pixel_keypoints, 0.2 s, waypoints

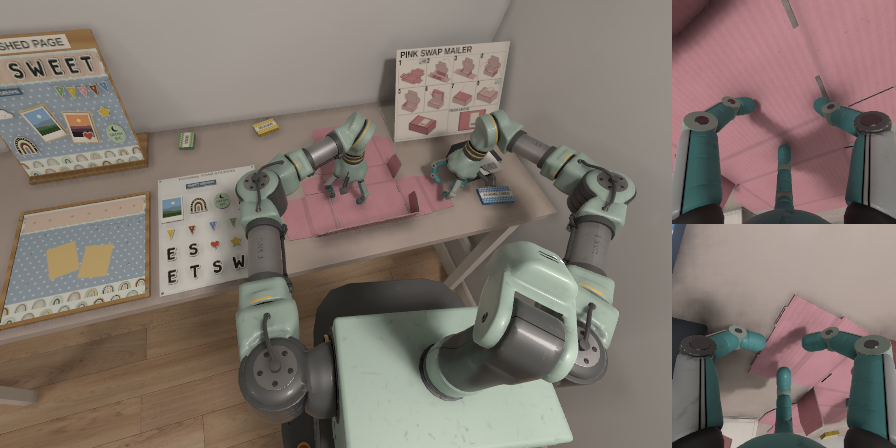R 332 -108 1031, -26 55 79, -93 9 -37, 44, tips 0 -30 133, 26 15 133, -26 15 132. L 35 -99 1010, -6 52 85, -96 20 -18, 76, tips 0 46 147, 40 -22 147, -40 -23 147. Base. Camera 822, 7 -52 -85

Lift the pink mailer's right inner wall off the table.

R626408509614447510596449507t500500500i500500500m500500500 L514416515493459512526450515t500502500i501491502m495499501 B500500500
